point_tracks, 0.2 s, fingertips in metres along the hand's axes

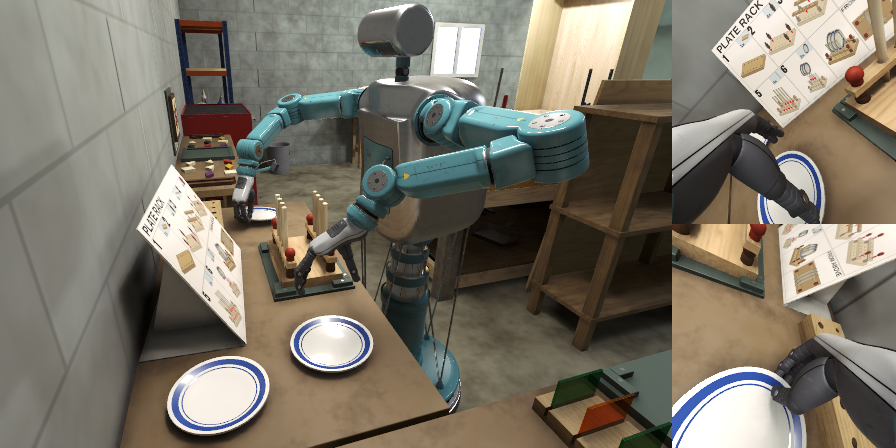R -293 -23 1287, 6 83 56, -35 54 -76, 6, tips 15 40 122, 24 60 125, 6 61 125. L -15 116 778, -1 92 39, 95 -12 30, 96, tips 15 12 123, 21 -106 124, 4 -106 125. Base. Camera 516, 1 -92 -39
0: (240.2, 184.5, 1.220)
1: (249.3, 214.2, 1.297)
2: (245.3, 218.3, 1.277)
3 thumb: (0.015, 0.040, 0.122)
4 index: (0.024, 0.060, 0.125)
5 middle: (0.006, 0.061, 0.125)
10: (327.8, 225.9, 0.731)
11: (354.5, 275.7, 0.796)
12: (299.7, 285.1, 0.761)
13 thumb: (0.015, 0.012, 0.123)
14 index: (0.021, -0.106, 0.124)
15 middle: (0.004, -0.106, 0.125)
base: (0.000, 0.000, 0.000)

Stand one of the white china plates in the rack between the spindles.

0: (240.5, 179.4, 1.219)
1: (249.0, 210.0, 1.293)
2: (245.9, 213.0, 1.278)
3 thumb: (0.017, 0.050, 0.118)
4 index: (0.023, 0.052, 0.122)
5 middle: (0.006, 0.052, 0.121)
10: (327.7, 226.0, 0.731)
11: (354.4, 275.8, 0.796)
12: (299.7, 285.1, 0.761)
